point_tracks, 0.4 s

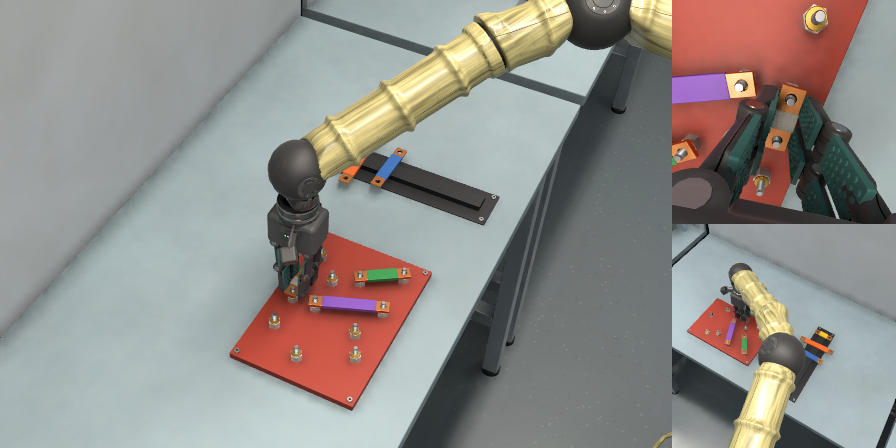R -60 83 1645, -3 70 72, -89 -34 29, 21. Base. Camera 1289, 3 -70 -72
0: (297.2, 222.8, 1.559)
1: (308.6, 279.9, 1.639)
2: (286.0, 270.9, 1.651)
base: (0.000, 0.000, 0.000)

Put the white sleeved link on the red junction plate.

0: (297.4, 224.5, 1.562)
1: (306.3, 280.4, 1.643)
2: (288.5, 273.3, 1.652)
